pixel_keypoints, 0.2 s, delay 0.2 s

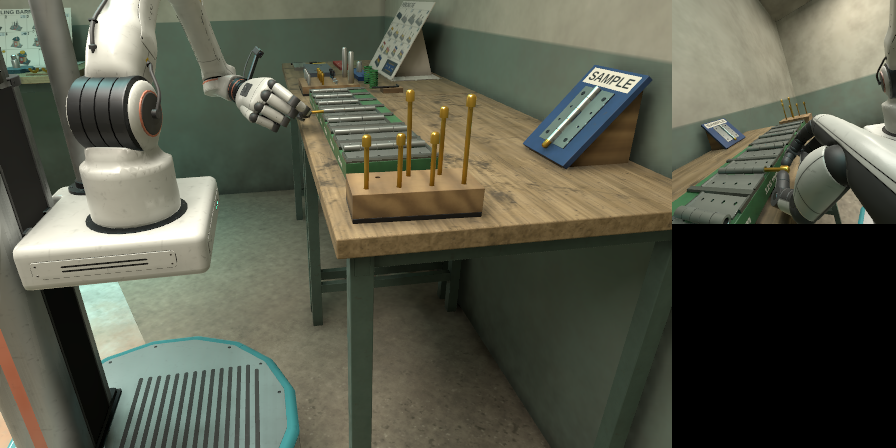R -60 -254 1141, 87 48 11, 7 10 -99, 0, tips 25 52 154, 26 80 156, 9 64 89, -14 61 79, -31 59 72. Base. Camera 1118, -2 -90 -43

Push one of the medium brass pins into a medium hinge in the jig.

R438300502482339502482338502t501503499i501497499m500500500r500500500l501500500 B500500500
